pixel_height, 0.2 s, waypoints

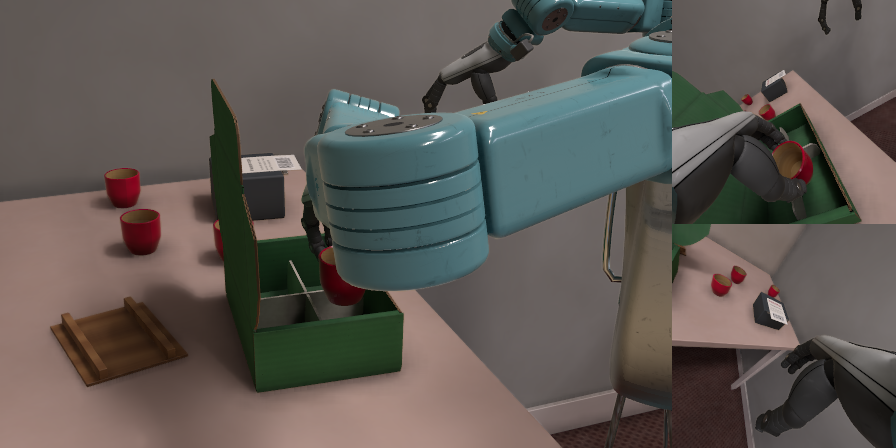R 193 373 1253, 0 100 0, -88 0 47, 75, tips 15 1 124, 21 91 126, 4 92 126. L 9 410 854, 13 99 9, 46 3 -89, 50, tips 15 -14 124, 21 -80 125, 4 -79 125. Base. Camera 525, 0 39 92, 100 0 0

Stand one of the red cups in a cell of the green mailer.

Rt500500500i500500500m500500500 L343285084500500500486t501486498i500509499m500506499
